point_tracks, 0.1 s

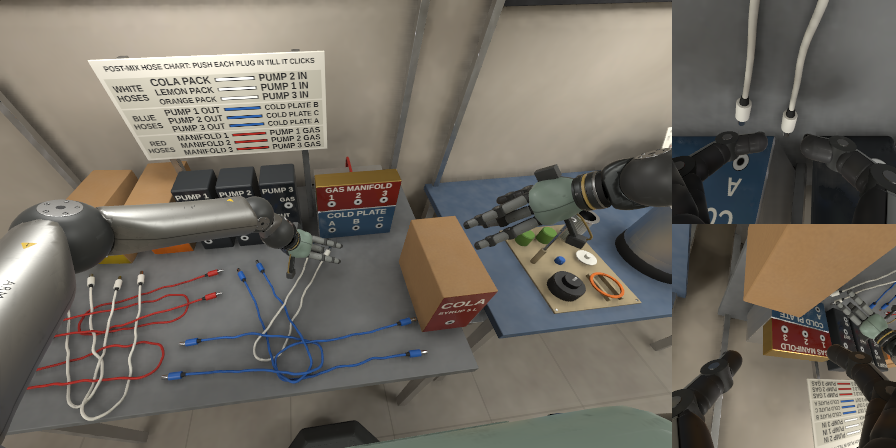R 331 -29 572, -45 14 88, -74 50 -45, 75, tips 0 -47 145, 23 102 129, 0 46 146, -23 102 129. L -90 83 847, 20 28 94, -97 -8 23, 25, tips 0 22 129, 23 -103 129, 0 -21 131, -23 -103 129. Base. Camera 739, 0 -67 -75
0: (560.7, 196.1, 0.467)
1: (503.6, 198.6, 0.594)
2: (482.1, 220.4, 0.551)
3: (0.000, -0.047, 0.145)
4: (0.023, 0.102, 0.129)
5: (0.000, 0.046, 0.146)
6: (-0.023, 0.102, 0.129)
10: (292.7, 241.4, 0.734)
11: (299.0, 249.0, 0.852)
12: (312.9, 250.5, 0.842)
13: (0.000, 0.022, 0.129)
14: (0.023, -0.103, 0.129)
15: (0.000, -0.021, 0.131)
16: (-0.023, -0.103, 0.129)
base: (0.000, 0.000, 0.000)

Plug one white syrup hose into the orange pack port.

0: (560.7, 196.1, 0.466)
1: (503.5, 198.6, 0.594)
2: (482.1, 220.4, 0.551)
4: (0.023, 0.103, 0.129)
6: (-0.023, 0.103, 0.129)
10: (293.0, 241.9, 0.738)
11: (299.3, 249.4, 0.856)
12: (313.0, 250.9, 0.846)
13: (0.000, 0.021, 0.129)
14: (0.023, -0.102, 0.128)
15: (0.000, -0.020, 0.131)
